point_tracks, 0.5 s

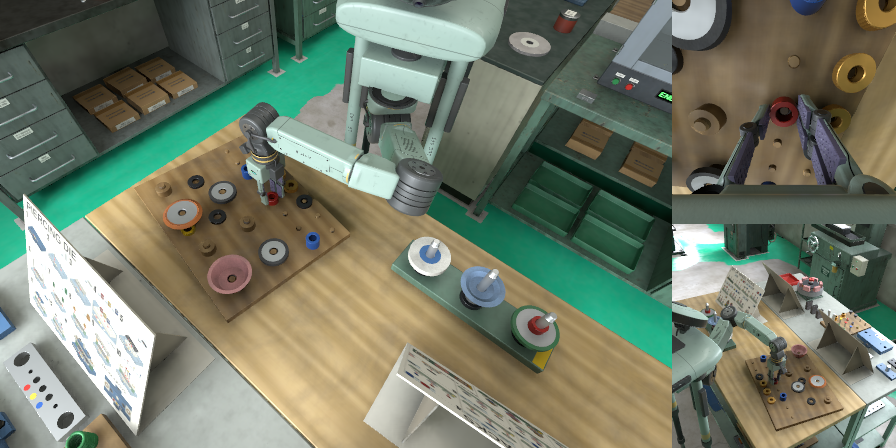R -179 -83 1002, -5 57 82, 64 -62 46, 35. Base. Camera 835, 5 -57 -82
0: (265.3, 162.3, 0.903)
1: (262.8, 198.8, 0.989)
2: (277.1, 187.3, 1.015)
base: (0.000, 0.000, 0.000)

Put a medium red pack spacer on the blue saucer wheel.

0: (264.2, 150.5, 0.868)
1: (263.5, 187.9, 0.957)
2: (274.7, 179.1, 0.977)
